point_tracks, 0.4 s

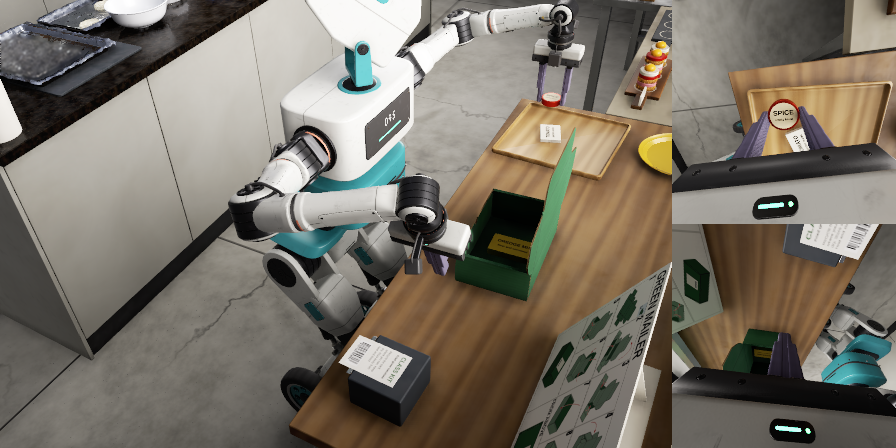R 194 79 1218, 27 45 85, -88 -25 41, 0. L 625 -364 1915, 7 77 64, 87 26 -41, 55. Base. Camera 1869, -8 -77 -63
0: (430.5, 238.0, 1.116)
1: (445.0, 267.3, 1.214)
2: (434.8, 264.3, 1.222)
10: (556.1, 59.3, 1.838)
11: (563.4, 99.9, 1.899)
12: (537.5, 95.2, 1.930)
base: (0.000, 0.000, 0.000)

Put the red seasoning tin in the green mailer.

0: (430.5, 237.8, 1.115)
1: (445.1, 267.1, 1.214)
2: (434.9, 264.1, 1.222)
10: (554.3, 61.3, 1.801)
11: (561.3, 102.5, 1.862)
12: (536.0, 97.9, 1.892)
